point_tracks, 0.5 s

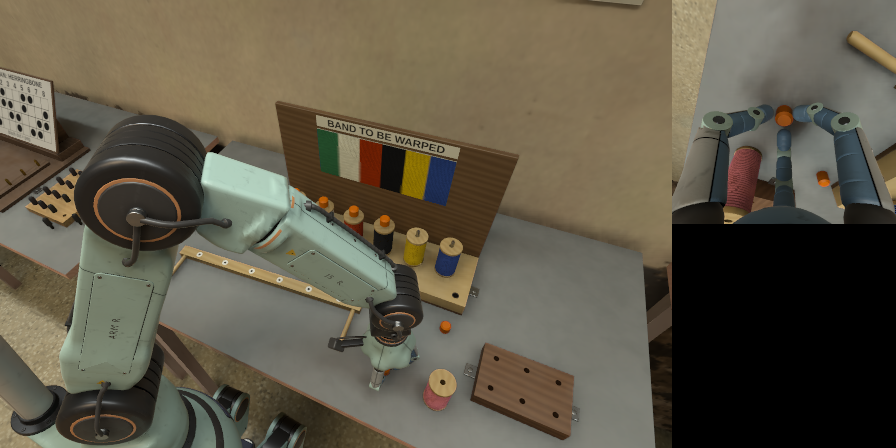R 94 272 727, 4 66 75, 43 -69 59, 26, tips 0 -22 145, 17 10 145, -18 11 145. Base. Camera 753, -4 -66 -75
0: (387.8, 337.2, 0.638)
1: (379.6, 375.8, 0.714)
2: (388.0, 354.0, 0.741)
3: (0.000, -0.022, 0.145)
4: (0.017, 0.010, 0.145)
5: (-0.018, 0.011, 0.145)
base: (0.000, 0.000, 0.000)

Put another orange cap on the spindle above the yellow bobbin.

0: (387.5, 338.6, 0.641)
1: (379.5, 376.6, 0.717)
2: (387.7, 355.3, 0.744)
3: (0.000, -0.019, 0.147)
4: (0.017, 0.010, 0.146)
5: (-0.018, 0.010, 0.146)
